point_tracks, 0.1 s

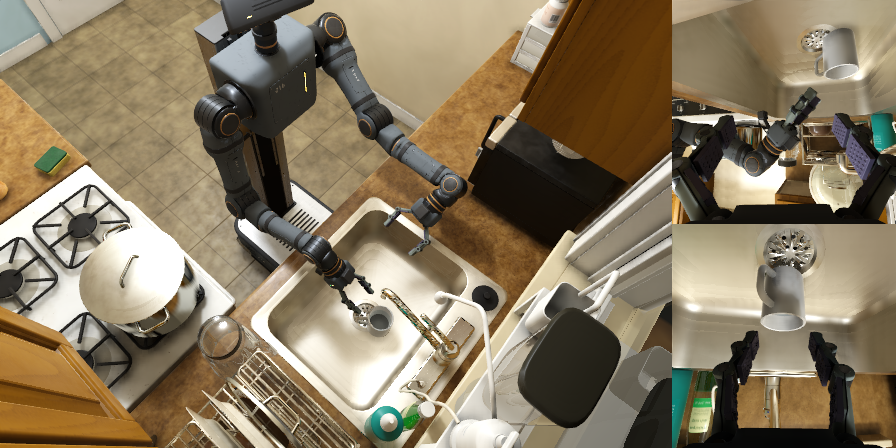R 79 226 1302, 57 67 46, 55 -74 39, 60. L 187 48 1311, -65 68 33, 57 73 -37, 106. Camera 2156, 1 -46 -89
0: (338.5, 273.4, 1.247)
1: (354.2, 309.1, 1.287)
2: (368.2, 287.6, 1.318)
10: (425.4, 211.6, 1.271)
11: (409.9, 254.7, 1.288)
12: (383.9, 223.7, 1.335)

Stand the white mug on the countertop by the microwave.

0: (338.6, 273.4, 1.246)
1: (350.7, 314.6, 1.278)
2: (371.7, 282.4, 1.325)
10: (425.4, 211.5, 1.271)
11: (410.0, 254.7, 1.288)
12: (384.0, 223.7, 1.335)
